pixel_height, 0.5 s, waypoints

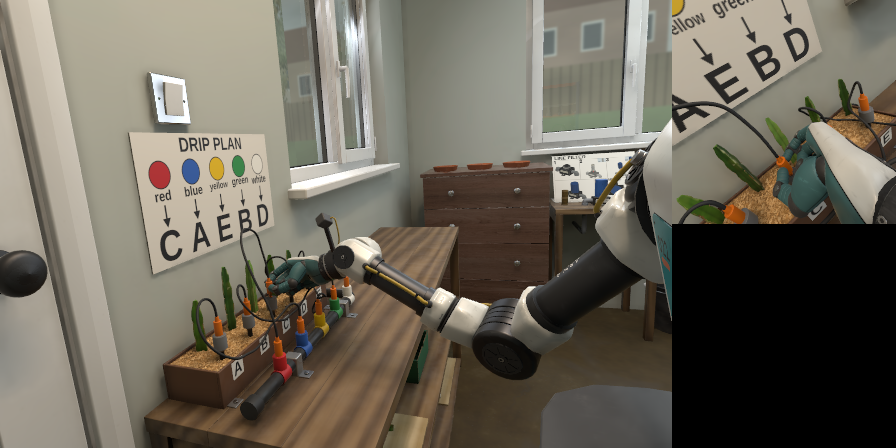R -174 283 821, -84 43 -33, -38 -2 93, 2, tips 17 34 106, 18 58 108, 7 45 62, -10 44 56, -22 42 50. Base. Camera 409, -1 18 98, 100 8 0

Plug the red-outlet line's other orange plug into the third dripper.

R266294116504500501498t503524485i505477482m500500501r500499500l499500499 B500501500
